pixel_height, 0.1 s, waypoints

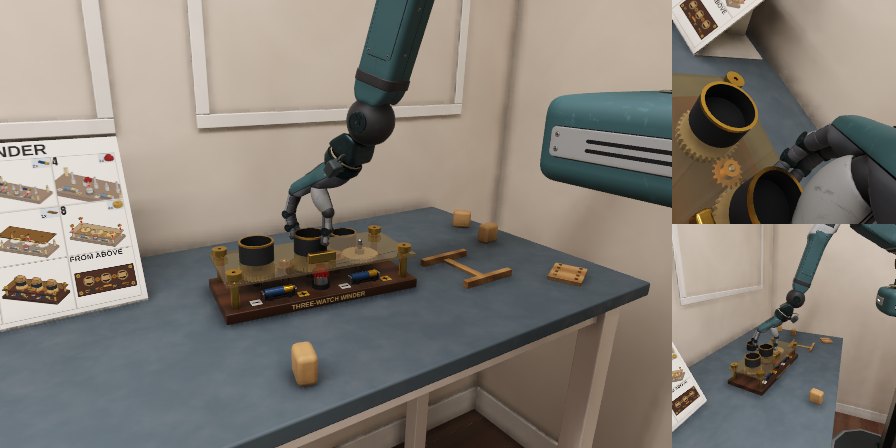R -45 284 822, 0 100 0, -79 0 61, 51, tips 15 13 124, 24 79 125, 6 80 125. Base. Camera 385, 0 31 95, 100 -1 0

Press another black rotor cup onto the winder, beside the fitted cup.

R309234101501501500485t505545485i497476495m500477493 B500500500
